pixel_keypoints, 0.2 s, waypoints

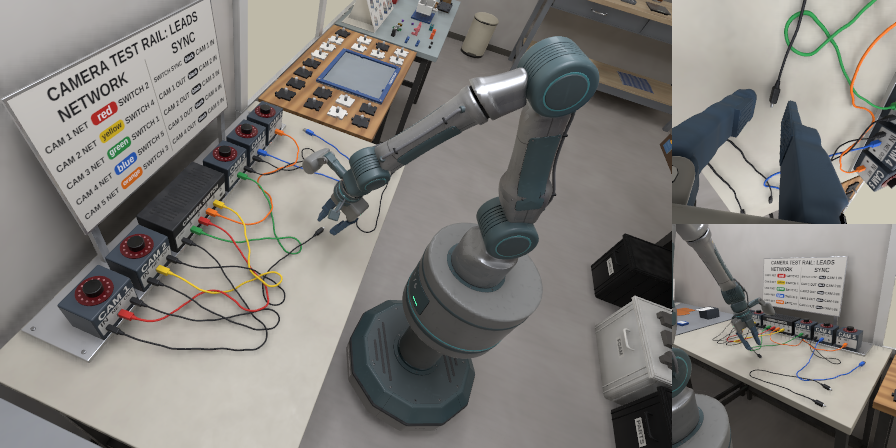R -30 -17 1037, -42 41 81, -66 -75 4, 34. Base. Camera 842, 17 -65 -74

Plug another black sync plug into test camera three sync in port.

R498478547484513543475499542 B500500500
